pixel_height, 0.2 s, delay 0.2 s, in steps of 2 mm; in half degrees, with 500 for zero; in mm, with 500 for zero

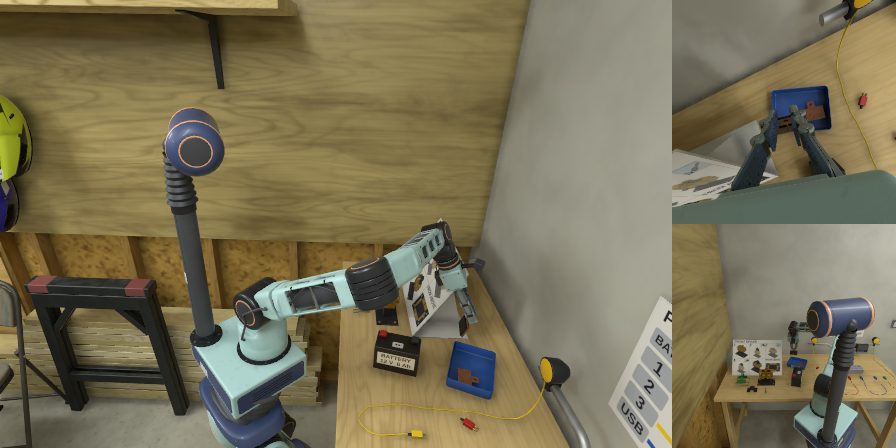R 413 732 894, 46 88 -11, -23 0 -97, 21. Camera 1781, 1 44 90, 100 -2 0

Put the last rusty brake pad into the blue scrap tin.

R474331490500501501479
